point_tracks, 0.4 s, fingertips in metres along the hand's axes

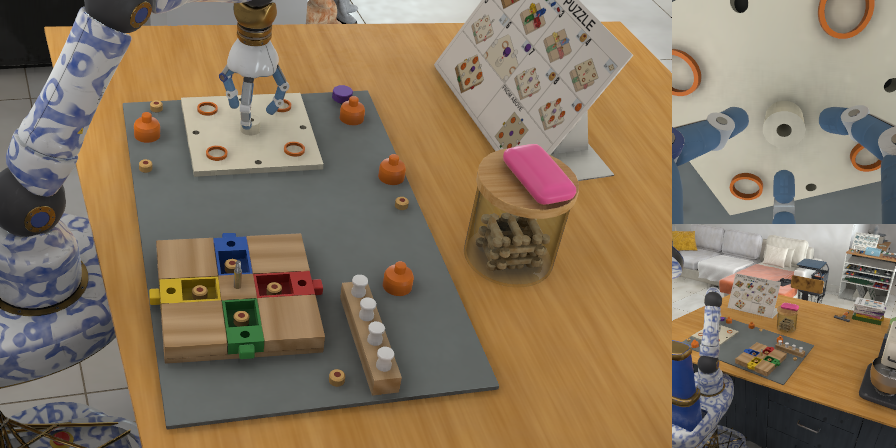R -154 -206 1921, -9 77 64, 80 44 -42, 60, tips 0 -38 146, 33 19 147, -33 19 146. Base. Camera 1152, 9 -76 -64
0: (252.5, 51.5, 1.844)
1: (233.2, 100.5, 1.937)
2: (266.8, 117.9, 1.904)
3 thumb: (0.000, -0.038, 0.146)
4 index: (0.033, 0.019, 0.147)
5 middle: (-0.033, 0.019, 0.146)
base: (0.000, 0.000, 0.000)

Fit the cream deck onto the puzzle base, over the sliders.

0: (252.3, 63.0, 1.857)
1: (235.6, 112.1, 1.949)
2: (264.0, 127.1, 1.921)
3 thumb: (0.000, -0.031, 0.146)
4 index: (0.027, 0.016, 0.147)
5 middle: (-0.027, 0.016, 0.146)
